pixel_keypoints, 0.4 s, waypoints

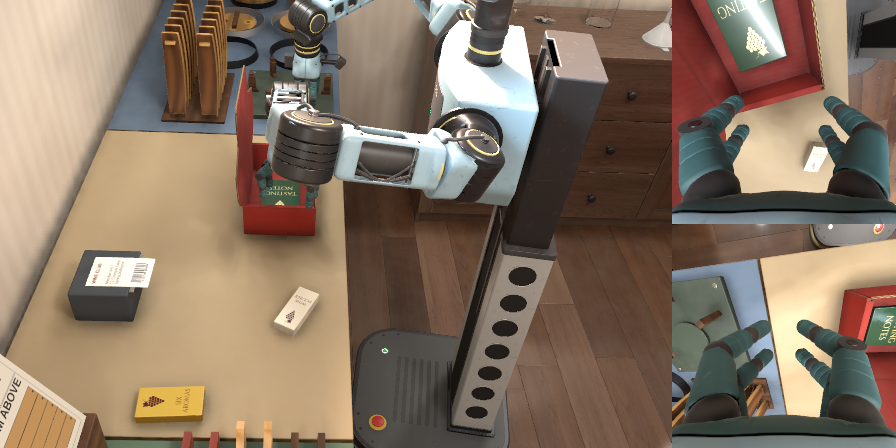R -72 -308 1625, -4 69 72, -9 72 -69, 26, tips 19 -21 131, 19 21 131, -19 21 131, -19 -21 131. L -98 -66 1370, -6 75 66, 96 23 -17, 83, tips 19 49 131, 19 -50 131, -19 -49 131, -19 50 131. Base. Camera 1803, 5 -75 -66

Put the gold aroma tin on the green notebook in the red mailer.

R471250500471306498469320501t500500500i500500500m500500500r500499500 L441436425461525420423494438t500500500i500501500m500501500r500499500
